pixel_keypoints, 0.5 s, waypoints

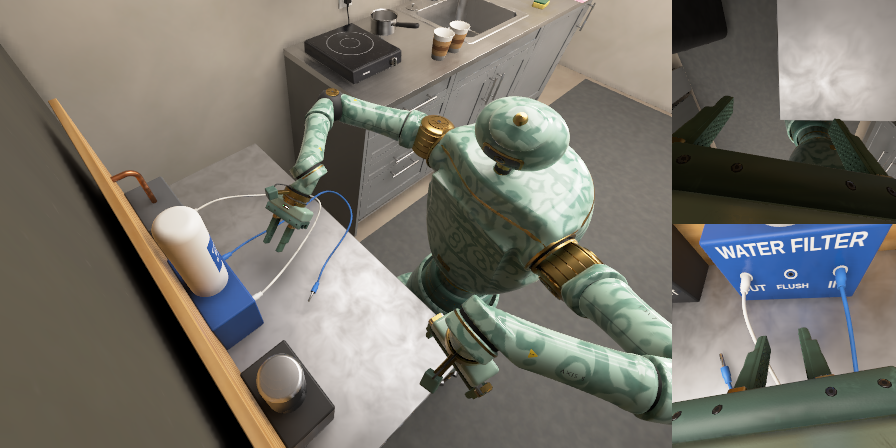R -161 50 896, -45 87 22, -80 -50 34, 33. L 217 260 651, 9 55 83, -45 -72 52, 110. Base. Camera 869, 2 -60 -80

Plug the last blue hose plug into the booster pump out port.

R489477523484547521466536513 L627679500 B500500500
